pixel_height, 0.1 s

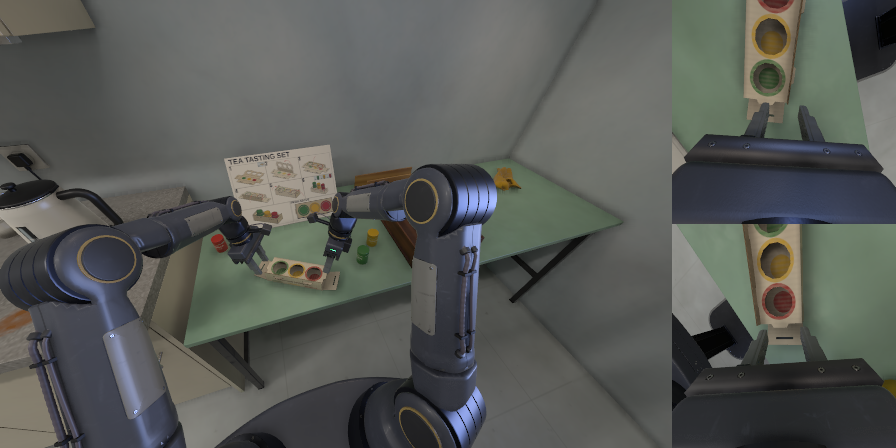R -24 588 438, -25 96 -14, 18 19 97, 46. L -240 588 433, 22 97 -4, -16 0 -99, 42. Camera 671, 0 69 73, 100 0 0

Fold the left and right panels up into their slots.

R336267075512497487500 L253259071502500512504
